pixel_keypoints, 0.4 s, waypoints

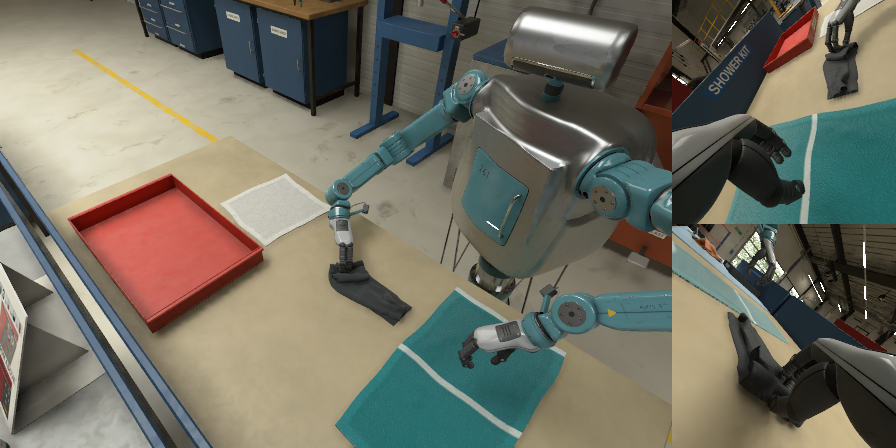R 28 123 1110, 1 96 28, 4 28 -96, 15, tips 16 33 124, 21 63 125, 4 63 125. L 304 280 795, -1 74 67, 100 4 -3, 36, tips 15 -21 124, 21 -72 125, 4 -72 125. Base. Camera 1675, 1 -74 -67

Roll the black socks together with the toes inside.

R510502490510559484510564497t499504501i500492500m500491500 L661651500656701500632699500t500500500i500500500m500500500 B500500500
